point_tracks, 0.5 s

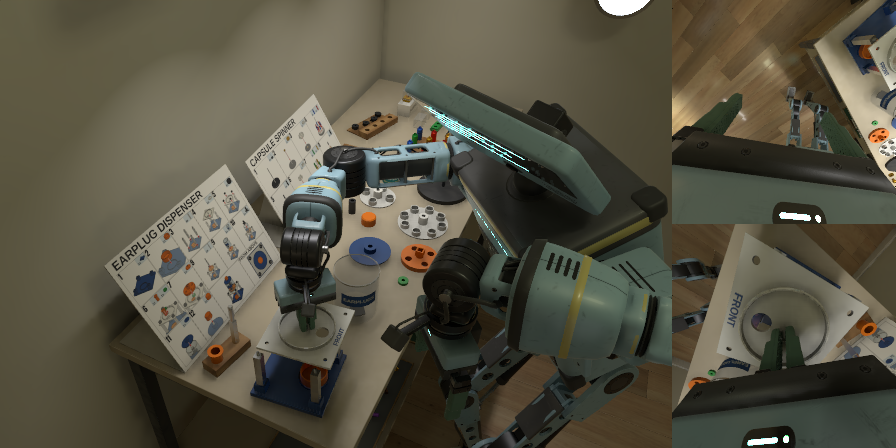R -59 202 1141, 0 77 64, -94 22 -27, 7. L 148 223 823, -1 77 64, -23 -62 75, 110. Base. Camera 1048, 1 -78 -63
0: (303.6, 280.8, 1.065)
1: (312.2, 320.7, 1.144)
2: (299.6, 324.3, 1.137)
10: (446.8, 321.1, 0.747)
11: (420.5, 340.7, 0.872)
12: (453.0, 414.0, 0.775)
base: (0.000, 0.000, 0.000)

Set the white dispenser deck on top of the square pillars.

0: (293.7, 287.4, 1.065)
1: (301.3, 327.3, 1.144)
2: (291.8, 330.0, 1.139)
10: (447.0, 321.0, 0.747)
11: (420.6, 340.6, 0.872)
12: (453.2, 413.9, 0.775)
